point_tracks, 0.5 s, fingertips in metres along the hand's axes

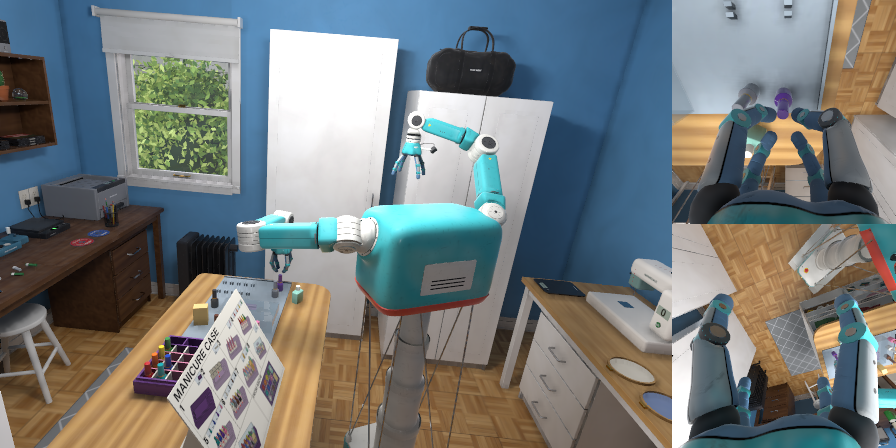R 305 -216 1620, -8 94 32, -93 5 -37, 126, tips 0 -73 123, 72 0 123, 0 72 123, -72 0 123. L -228 184 1602, -9 94 32, -65 -29 70, 27, tips 0 20 123, 20 0 123, 0 -21 123, -21 0 123. Base. Camera 824, 8 -94 -33
0: (411.9, 142.7, 1.581)
1: (422.5, 171.6, 1.647)
2: (392.5, 171.6, 1.593)
3 thumb: (0.000, -0.073, 0.123)
4 index: (0.072, 0.000, 0.123)
5 middle: (0.000, 0.072, 0.123)
6 ring: (-0.072, 0.000, 0.123)
10: (281.2, 240.4, 1.564)
11: (276.8, 265.2, 1.619)
12: (283.1, 269.5, 1.586)
13 thumb: (0.000, 0.020, 0.123)
14 index: (0.020, 0.000, 0.123)
15 middle: (0.000, -0.021, 0.123)
16 ring: (-0.021, 0.000, 0.123)
base: (0.000, 0.000, 0.000)

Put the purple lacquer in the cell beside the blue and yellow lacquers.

10: (280.9, 242.0, 1.566)
11: (276.6, 266.7, 1.621)
12: (282.8, 271.0, 1.588)
15 middle: (0.000, -0.020, 0.123)
